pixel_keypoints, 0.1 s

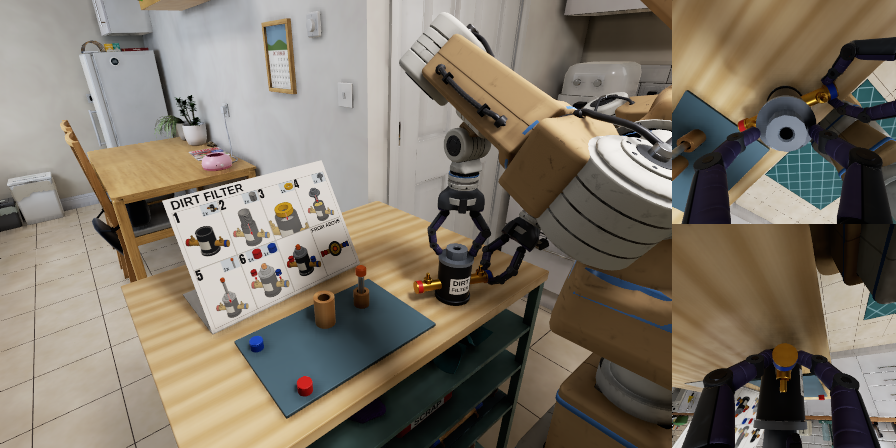R 357 118 879, -53 81 25, 21 41 -89, 22, tips 0 -18 145, 0 20 146. L 264 56 828, 4 90 42, 98 4 -18, 56, tips 0 37 146, 0 -36 146. Base. Camera 1362, -4 -90 -43

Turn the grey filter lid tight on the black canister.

R683512500647569492653578507t500529484i500457475 L623461501635533520602542480t500500500i500500500 B500500500
